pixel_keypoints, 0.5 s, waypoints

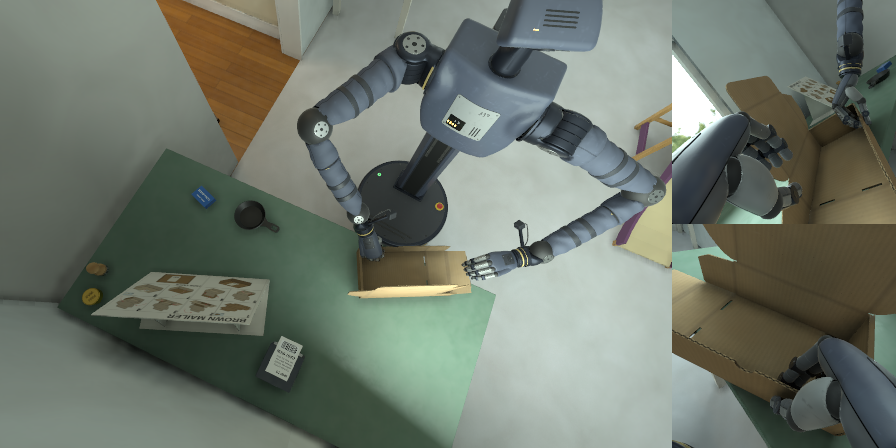R 164 95 1187, 35 16 92, 11 97 -21, 0, tips 15 39 124, 20 52 124, 5 51 125, -13 51 121, -28 49 110. L 444 138 1084, -69 34 64, 69 4 73, 26, tips 15 -26 124, 21 -68 125, 4 -67 125, -12 -68 122, -28 -70 109. Base. Camera 1981, 5 -28 -96

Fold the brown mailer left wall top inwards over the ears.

R535534513542534511543542512t505535481i500482491m500490495r500497499l500499500 L660566470626580469621581475t500500500i501500500m500500500r500500500l500500500 B500500500
